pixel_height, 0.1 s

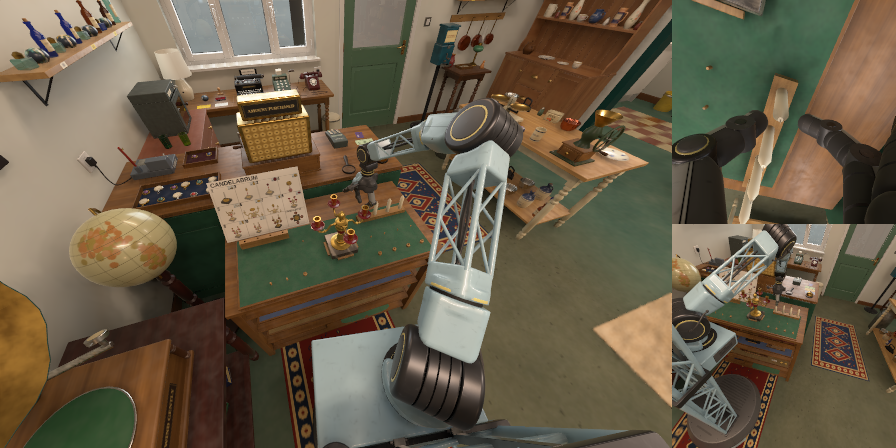R 136 772 813, 0 100 -1, -55 0 84, 32, tips 0 -30 176, 30 120 161, 0 25 177, -30 123 159. Base. Head -8 49. Camera 909, 0 75 66, 100 0 0

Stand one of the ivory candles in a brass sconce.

R362202137501500500501t500501500i500505496m500502501r500502498 B500500500 E499500
